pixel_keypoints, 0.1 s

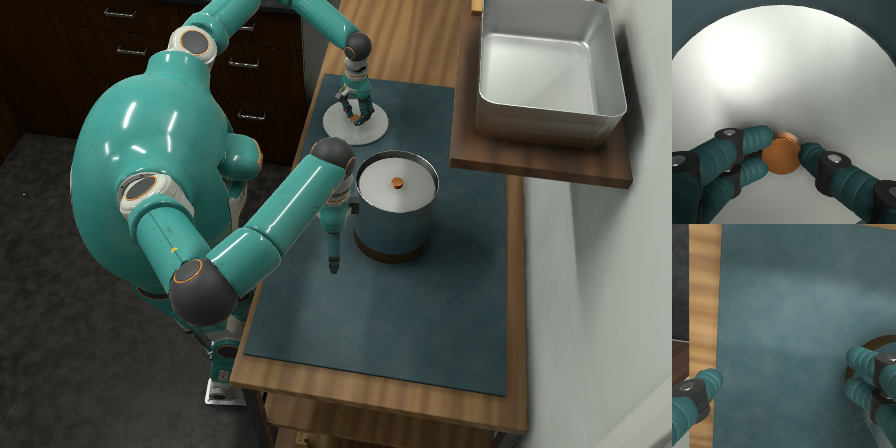R -5 40 1158, 0 61 79, -3 -79 61, 82, tips 0 -50 146, 12 49 147, -12 49 147. L 54 -306 1719, 0 61 79, -74 -53 41, 18, tips 0 18 145, 12 -15 146, -12 -18 147. Base. Camera 2051, 0 -61 -79

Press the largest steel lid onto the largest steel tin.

R496470500497565498496496502t500499500i500500500m500500500 L519282490515330489521336493t500478490i500515494m500518493 B500500500
